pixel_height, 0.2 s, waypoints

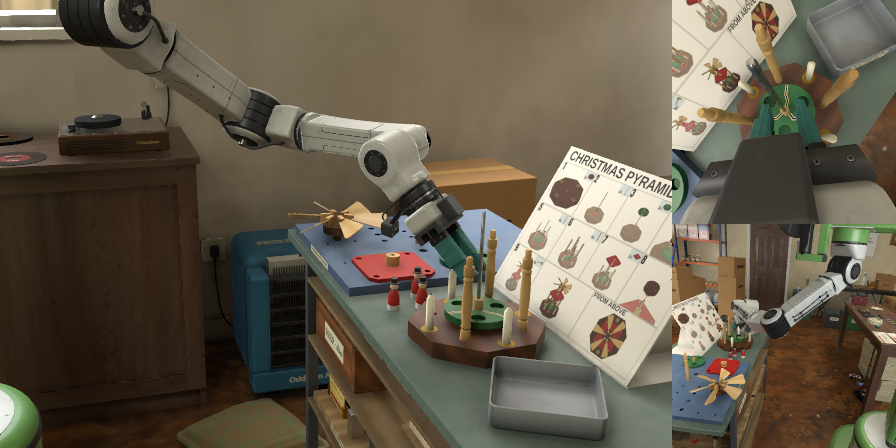R 218 450 1210, 59 74 -33, -48 0 -88, 32. Base. Camera 571, 0 30 95, 100 -1 0

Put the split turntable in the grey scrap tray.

R480277106496491490500 B500500500
